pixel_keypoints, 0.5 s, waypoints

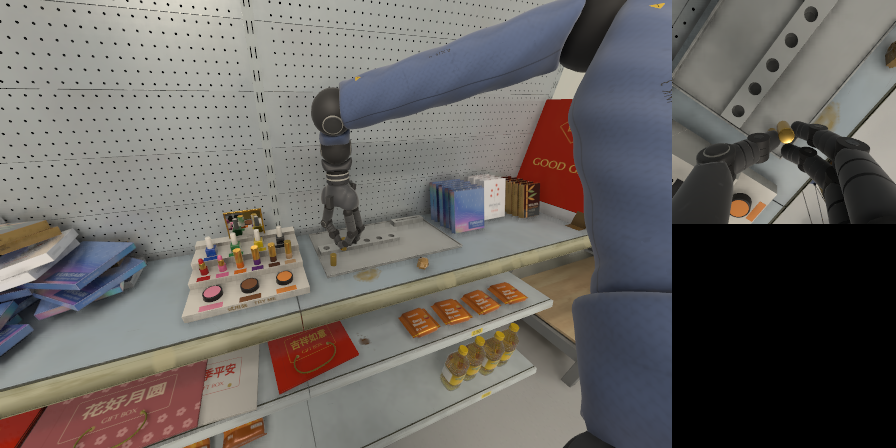R 18 48 669, 7 88 46, 81 22 -55, 5, tips 0 -15 175, 15 18 179, -15 7 175. Base. Head -18 28. Camera 451, 0 -88 -47

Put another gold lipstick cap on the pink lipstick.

R459444422464505424468506430t500509496i500485494m500500500 B500500500
